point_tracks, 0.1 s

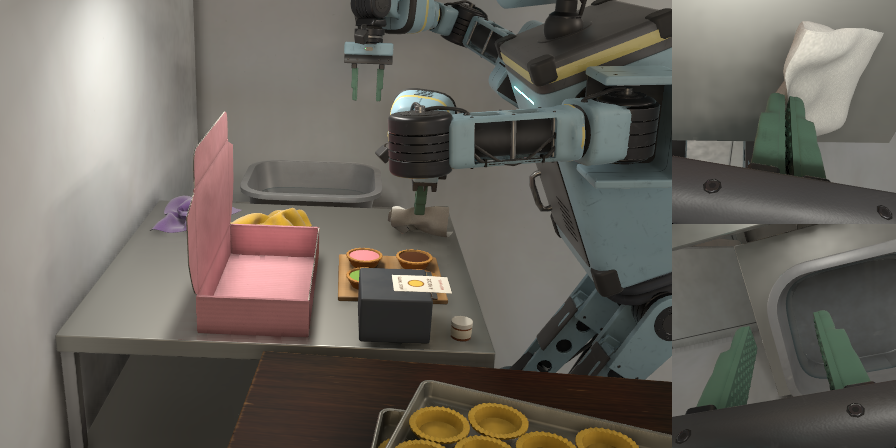R 72 -301 1781, -4 97 22, -100 -4 2, 44. L 171 -34 1552, -3 82 57, 4 -57 82, 2. Base. Camera 580, 3 -94 -35
0: (368.0, 42.0, 1.754)
1: (379.3, 95.2, 1.780)
2: (352.0, 94.1, 1.781)
10: (424.1, 155.3, 1.483)
11: (418.3, 203.5, 1.561)
12: (418.9, 209.4, 1.543)
base: (0.000, 0.000, 0.000)

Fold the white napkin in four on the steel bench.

10: (424.5, 164.7, 1.469)
11: (418.6, 211.7, 1.549)
12: (419.0, 217.6, 1.533)
